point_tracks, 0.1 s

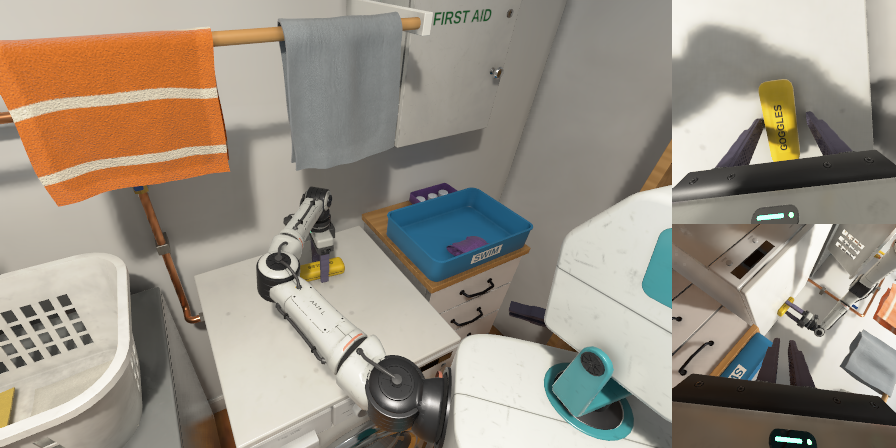R 417 199 828, -81 -17 57, -40 -55 -73, 16. L -50 138 1118, -1 80 60, -33 -57 75, 82. Base. Camera 808, 1 -80 -60
0: (576.0, 326.2, 0.760)
1: (514.8, 311.7, 0.842)
2: (514.3, 305.9, 0.815)
10: (318.2, 237.6, 1.046)
11: (314.4, 256.7, 1.157)
12: (324.0, 278.4, 1.080)
base: (0.000, 0.000, 0.000)

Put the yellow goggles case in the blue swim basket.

0: (576.0, 326.1, 0.760)
1: (514.7, 311.7, 0.842)
2: (514.3, 305.8, 0.815)
10: (318.2, 240.0, 1.051)
11: (314.5, 258.8, 1.162)
12: (324.0, 280.5, 1.085)
